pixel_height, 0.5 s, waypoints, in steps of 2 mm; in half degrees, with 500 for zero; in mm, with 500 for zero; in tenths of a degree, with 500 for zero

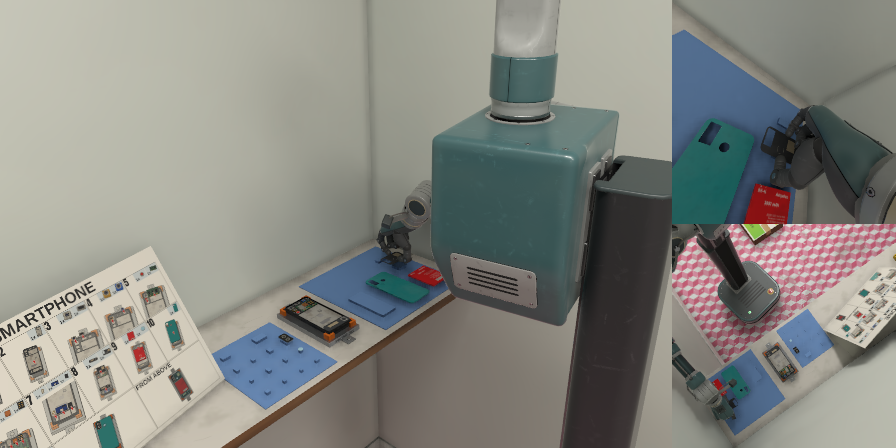R 116 748 1406, 6 100 3, -59 1 81, 21, tips 17 22 106, 17 71 108, 6 45 64, -10 41 58, -22 41 53. Base. Camera 1630, -2 41 91, 100 5 0

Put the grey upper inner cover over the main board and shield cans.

R360272444500499500485t500504499i501495499m500500500r500501499l501499501 B500500500
